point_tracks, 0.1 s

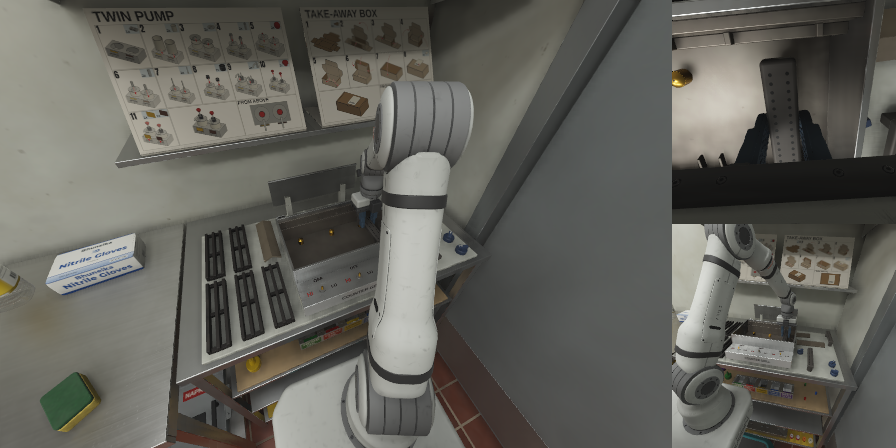R 107 -7 801, 0 73 69, 92 -27 28, 30. Base. Camera 1542, 0 -73 -68
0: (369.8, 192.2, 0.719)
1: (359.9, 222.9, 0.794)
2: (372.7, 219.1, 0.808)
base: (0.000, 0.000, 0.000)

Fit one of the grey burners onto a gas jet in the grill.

0: (369.4, 192.9, 0.722)
1: (363.4, 222.3, 0.801)
2: (368.6, 220.7, 0.807)
